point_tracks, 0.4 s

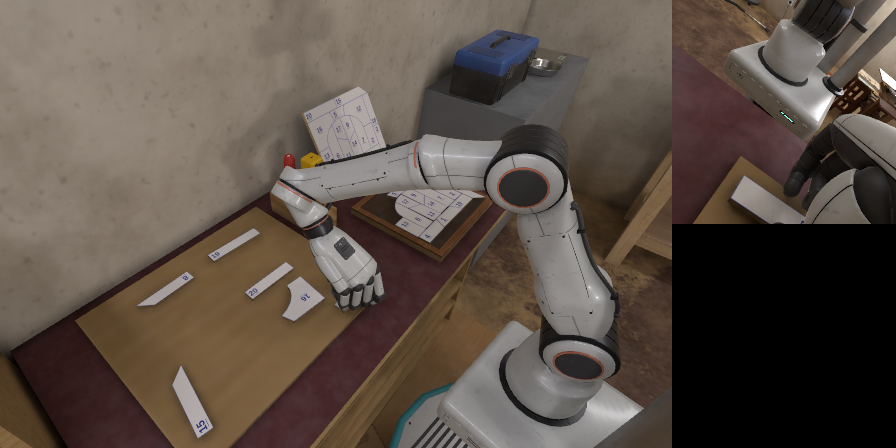R 38 166 897, -1 73 68, 78 43 -45, 17, tips 24 40 155, 24 93 157, 9 62 105, -14 57 94, -31 55 84. Base. Camera 744, 1 -74 -67
0: (353.7, 260.2, 0.815)
1: (345.3, 290.4, 0.905)
2: (357.9, 298.6, 0.889)
3: (0.024, 0.040, 0.155)
4: (0.024, 0.093, 0.157)
5: (0.009, 0.062, 0.105)
6: (-0.014, 0.057, 0.094)
7: (-0.031, 0.055, 0.084)
base: (0.000, 0.000, 0.000)

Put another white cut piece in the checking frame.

0: (353.7, 261.9, 0.819)
1: (345.3, 291.8, 0.909)
2: (357.9, 300.0, 0.892)
5: (0.009, 0.062, 0.104)
7: (-0.030, 0.055, 0.084)
